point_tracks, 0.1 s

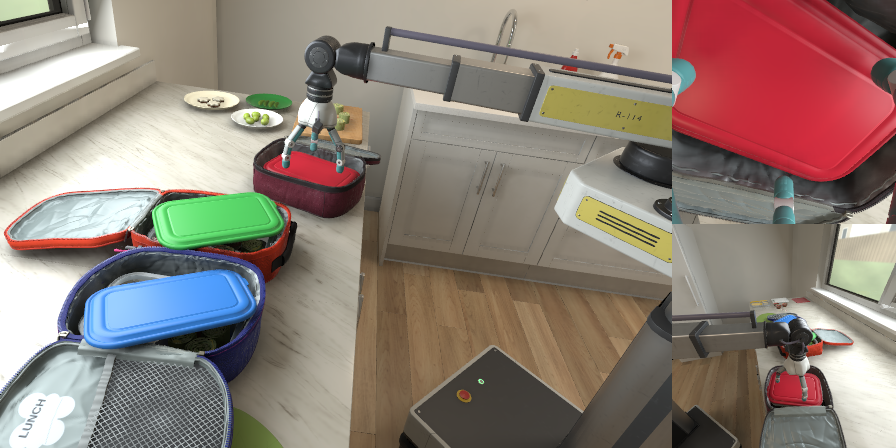R -56 -161 1094, -12 83 54, -87 -35 34, 131, tips 0 -74 147, 64 36 147, -64 37 147. Camera 554, 12 -83 -54
0: (317.1, 110.2, 1.029)
1: (339.4, 166.8, 1.068)
2: (286.7, 148.7, 1.120)
3: (0.000, -0.074, 0.147)
4: (0.064, 0.036, 0.147)
5: (-0.064, 0.037, 0.147)

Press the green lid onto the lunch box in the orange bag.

0: (318.2, 97.8, 1.013)
1: (340.8, 155.7, 1.052)
2: (287.3, 137.8, 1.104)
4: (0.064, 0.037, 0.147)
